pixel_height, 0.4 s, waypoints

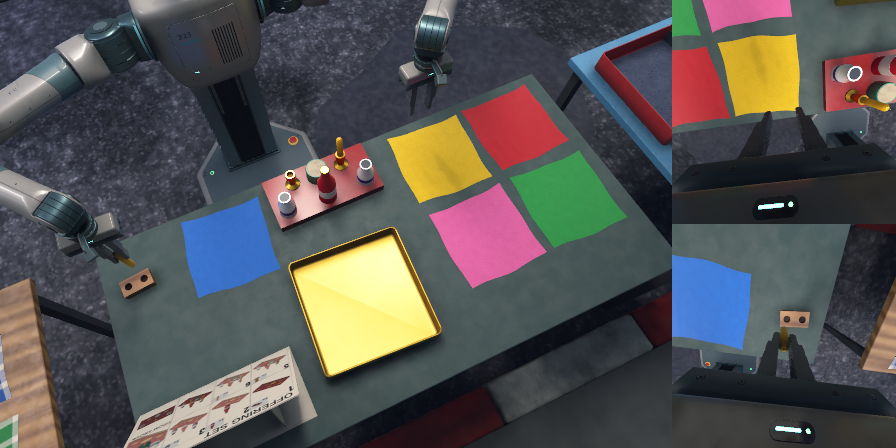R -605 1086 394, 0 100 -1, -91 0 -40, 17. L 184 1047 807, 0 100 -1, -91 0 -41, 44. Base. Camera 1274, -4 92 40, 100 4 0

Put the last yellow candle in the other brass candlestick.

R172217189501500500496 L418105227 B500500500
